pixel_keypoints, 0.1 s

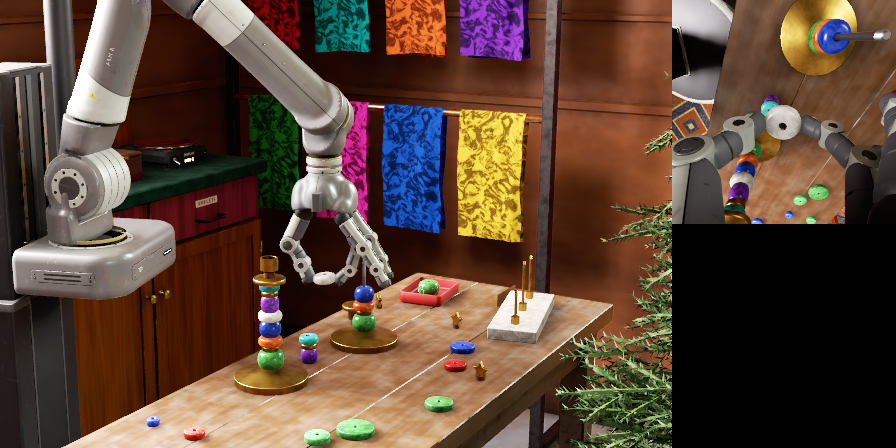R -19 83 1889, 1 97 23, 98 4 -21, 33, tips 0 -31 175, 30 103 173, 0 26 177, -30 108 170. Camera 669, 0 -97 -23

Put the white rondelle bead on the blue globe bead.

R503432509492533508514534511t500509497i500496502m500486496r500494503
